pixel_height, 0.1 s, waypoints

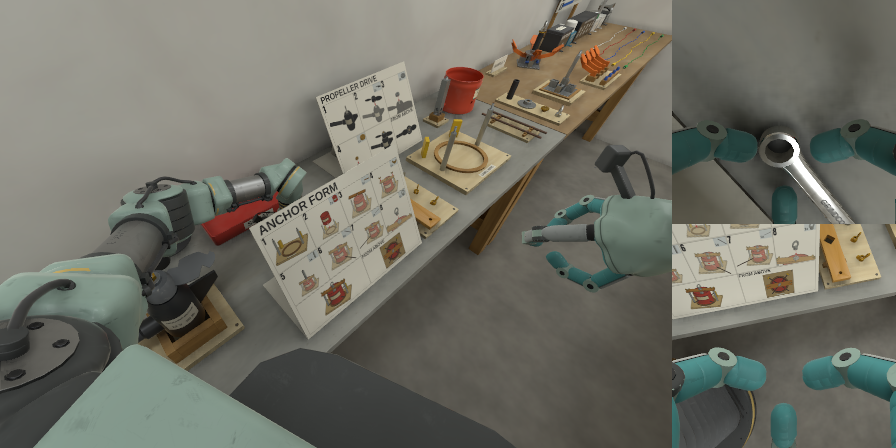R 294 340 267, -31 79 53, 95 31 9, 28, tips 0 -22 133, 20 11 132, -19 11 132. L -114 688 541, 0 100 0, -65 0 76, 40, tips 0 28 132, 24 -14 132, -24 -14 132. Base. Head 25 48. Camera 698, 0 75 67, 100 0 0

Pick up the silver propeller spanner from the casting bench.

R543242359500500500499t500500500i499500500m501500500 L296242006502500499501t500500500i500500500m500500500 B500500499 E495499
